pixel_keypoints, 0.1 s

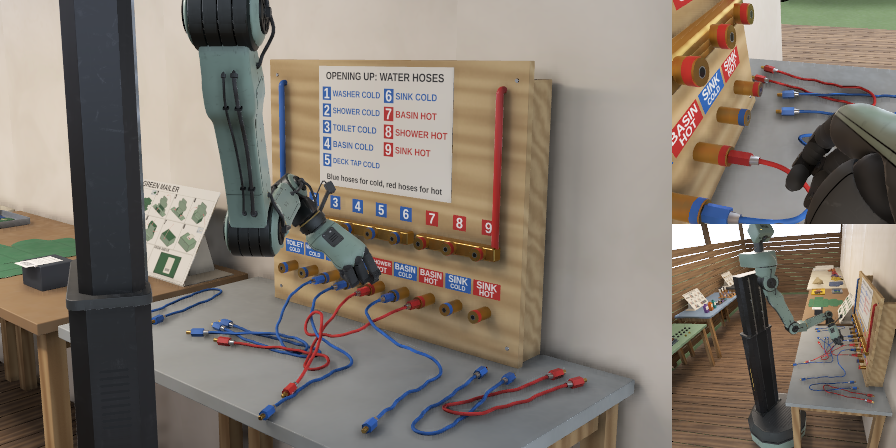R 60 123 1942, 33 71 62, 64 32 -70, 19, tips 22 29 129, 23 83 130, 8 52 90, -14 49 79. Base. Camera 683, -1 -98 -20

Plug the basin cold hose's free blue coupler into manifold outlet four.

R507521492519573492529580494t500500500i500500500m500500500r500500500 B500500500
